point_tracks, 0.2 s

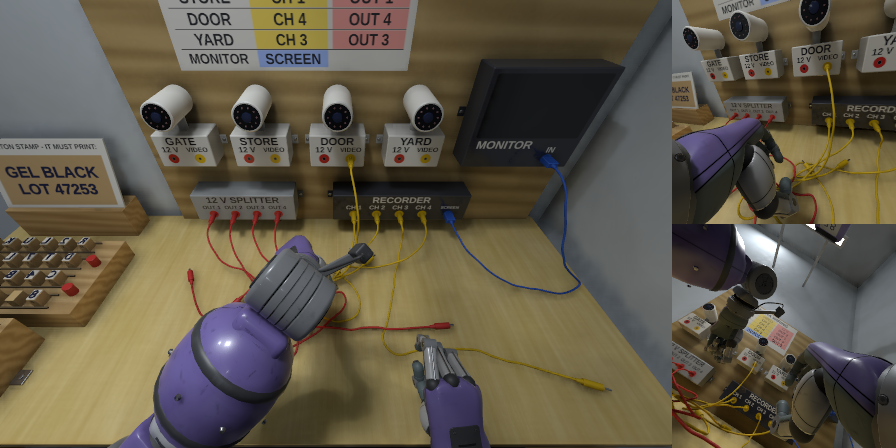R 119 184 411, -8 -38 92, -3 -92 -39, 12, tips 17 28 107, 17 67 108, 6 43 74, -10 40 66. L -24 86 502, 34 46 82, 55 61 -57, 13, tips 17 -26 106, 17 -65 107, 6 -43 74, -10 -40 66. Base. Head 0 43. Camera 515, 0 -74 -68
0: (455.9, 439.4, 0.300)
1: (415.6, 357.8, 0.417)
2: (417.4, 341.2, 0.404)
3: (0.017, 0.028, 0.107)
4: (0.017, 0.067, 0.108)
5: (0.006, 0.043, 0.074)
6: (-0.010, 0.040, 0.066)
10: (289.7, 244.4, 0.404)
11: (326.3, 278.3, 0.493)
12: (316.6, 265.0, 0.512)
13: (0.017, -0.026, 0.106)
14: (0.017, -0.065, 0.107)
15: (0.006, -0.043, 0.074)
16: (-0.010, -0.040, 0.066)
base: (0.000, 0.000, 0.000)
head: (-0.001, 0.743)

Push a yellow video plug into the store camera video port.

0: (456.1, 439.3, 0.300)
1: (415.6, 357.9, 0.417)
2: (417.4, 341.1, 0.404)
6: (-0.010, 0.040, 0.065)
10: (333.4, 245.8, 0.422)
11: (360.2, 277.3, 0.512)
12: (349.5, 266.5, 0.529)
13: (0.017, -0.029, 0.105)
14: (0.017, -0.062, 0.106)
15: (0.006, -0.043, 0.072)
16: (-0.010, -0.040, 0.064)
